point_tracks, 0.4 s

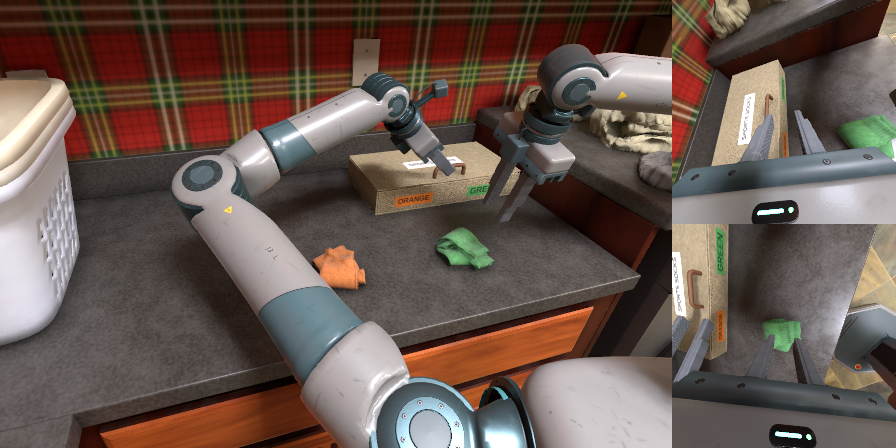R 300 -31 755, -10 67 74, 31 73 -61, 34. L 237 -137 901, 59 33 74, 35 72 -60, 40. Base. Camera 524, 2 -83 -55
0: (524.8, 155.3, 0.666)
1: (488.4, 196.1, 0.772)
2: (504.5, 216.6, 0.738)
10: (417.9, 135.2, 0.812)
11: (448.7, 170.0, 0.883)
12: (435.0, 153.2, 0.918)
base: (0.000, 0.000, 0.000)

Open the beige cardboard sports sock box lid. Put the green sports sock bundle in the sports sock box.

0: (526.7, 155.1, 0.666)
1: (489.9, 196.0, 0.772)
2: (506.1, 216.4, 0.738)
10: (419.4, 135.0, 0.812)
11: (450.0, 169.9, 0.882)
12: (436.3, 153.1, 0.918)
base: (0.000, 0.031, -0.069)
